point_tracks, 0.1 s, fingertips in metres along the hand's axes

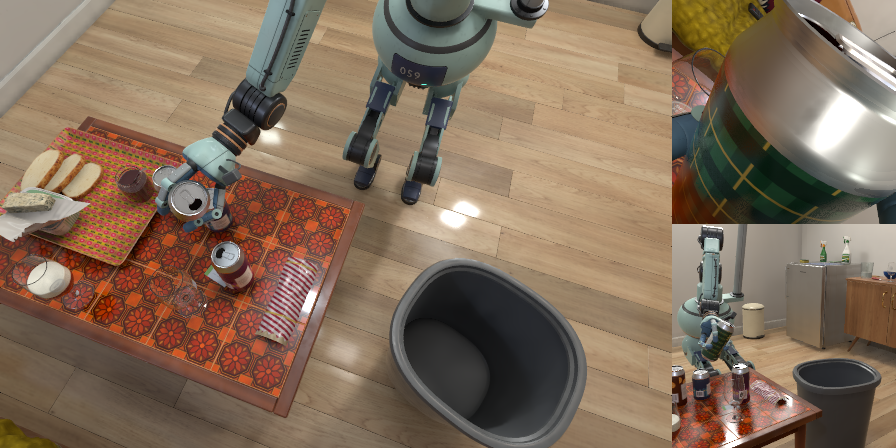R -291 -21 683, -61 79 -7, -75 -61 -26, 34, tips 0 -39 145, 14 9 143, -15 12 143. Camera 1338, 3 -45 -89
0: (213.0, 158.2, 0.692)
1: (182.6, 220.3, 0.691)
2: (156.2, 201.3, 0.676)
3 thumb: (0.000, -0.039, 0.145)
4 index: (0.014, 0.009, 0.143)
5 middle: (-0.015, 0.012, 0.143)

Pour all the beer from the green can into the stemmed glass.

0: (197.1, 166.7, 0.686)
1: (158.9, 222.9, 0.691)
2: (140.1, 208.3, 0.677)
3 thumb: (0.000, -0.020, 0.141)
4 index: (0.017, -0.001, 0.141)
5 middle: (-0.015, -0.003, 0.140)
